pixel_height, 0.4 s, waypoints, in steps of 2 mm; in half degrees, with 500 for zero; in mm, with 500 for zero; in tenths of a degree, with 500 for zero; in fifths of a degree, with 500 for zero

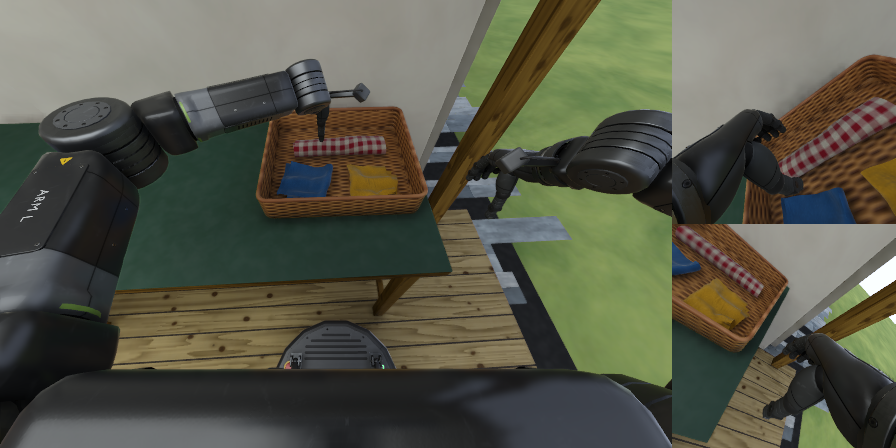R 310 373 306, 0 100 -1, -1 1 100, 87, tips 15 -4 125, 21 98 126, 4 98 126, -12 98 122, -28 98 106. L -41 382 561, -1 98 22, 3 22 -97, 77, tips 15 -1 124, 21 -92 125, 4 -93 126, -13 -93 122, -27 -91 108. Base. Head 0 54. Camera 1333, 0 85 52, 100 0 0

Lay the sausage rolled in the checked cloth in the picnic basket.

R481192480500500500499t500500500i500500500m500500500r500500500l500500500 L272148482487501500501t500500500i500499500m500500500r500500500l499497499 B500500500
